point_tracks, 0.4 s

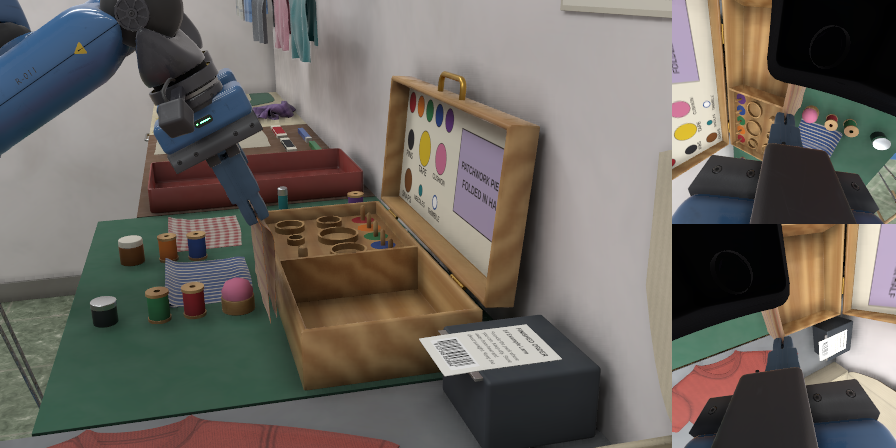R -86 -16 783, 43 83 36, 88 -47 3, 2. L -111 -54 900, 42 83 35, -89 46 -3, 2. Base. Camera 1177, -3 -95 -31
0: (195.4, 104.7, 0.740)
1: (242.9, 212.3, 0.782)
2: (261.6, 202.4, 0.783)
10: (192.6, 87.9, 0.858)
11: (233.8, 182.3, 0.900)
12: (250.1, 173.8, 0.901)
base: (0.000, 0.000, 0.000)

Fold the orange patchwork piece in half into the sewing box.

0: (195.4, 104.1, 0.740)
1: (243.3, 211.5, 0.782)
2: (261.2, 202.0, 0.783)
10: (192.6, 87.3, 0.858)
11: (234.0, 181.6, 0.900)
12: (249.9, 173.4, 0.900)
